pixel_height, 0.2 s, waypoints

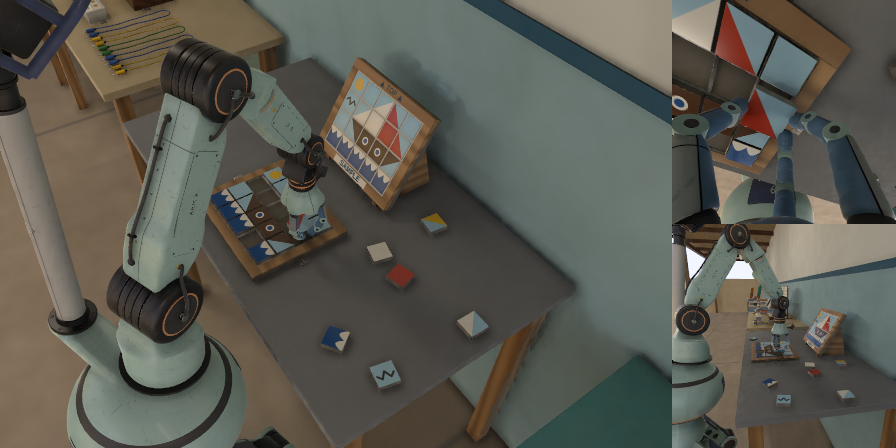R -67 1014 900, 0 100 -1, 53 0 -85, 37, tips 0 -52 147, 12 8 147, -11 8 147. Base. Camera 1074, 1 74 67, 100 -1 0

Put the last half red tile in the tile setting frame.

R303229060500500500485t500507500i497496498m503494497 B500500500
